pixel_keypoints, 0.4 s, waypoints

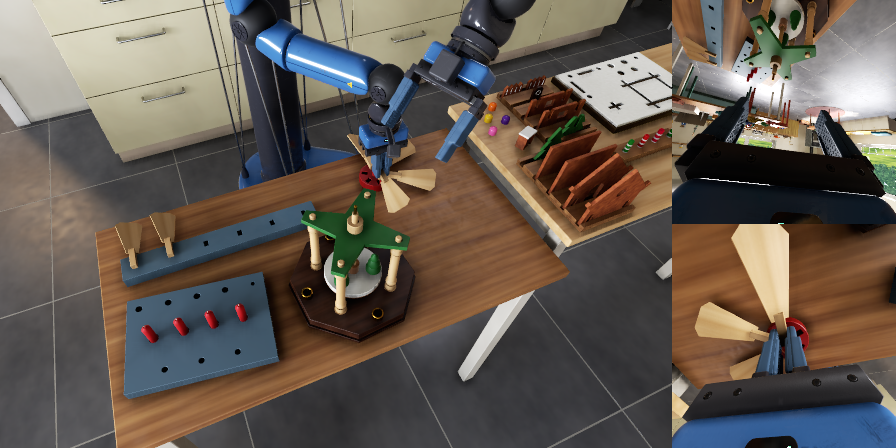R 103 -125 1012, 2 63 78, -95 27 -18, 11. L 120 -131 651, -50 82 29, 69 57 -44, 94. Base. Camera 1512, -1 -61 -79

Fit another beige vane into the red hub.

R546365519547424515539428518 L625254500610395500551340500 B499500500
